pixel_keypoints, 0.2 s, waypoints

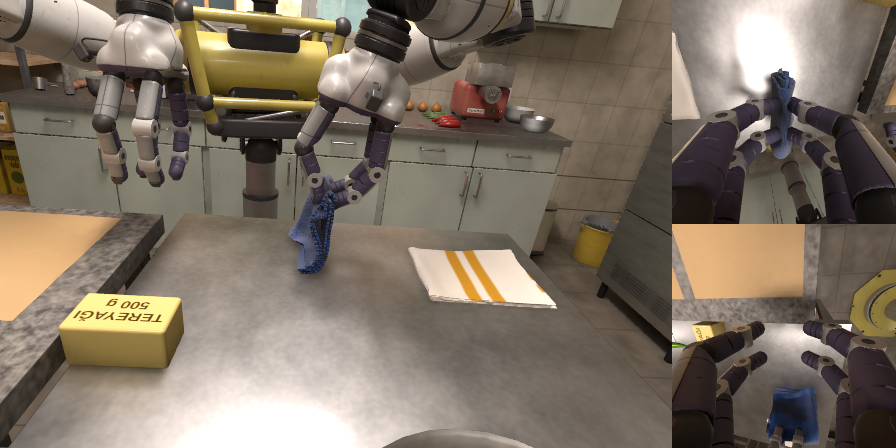R -323 -96 699, -8 97 23, -3 -23 97, 63, tips 29 -44 235, 29 44 235, -29 44 234, -29 -44 235. L -15 -63 726, -34 86 38, -94 -28 -21, 4, tips 29 15 235, 29 -15 234, -29 -15 234, -29 15 234. Camera 388, 9 -90 -42

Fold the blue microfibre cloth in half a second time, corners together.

R312308500302419496324412503t500500500i500500500m500500500r500500500 L528376518499464519509469517t500470485i500542477m500541478r500459477
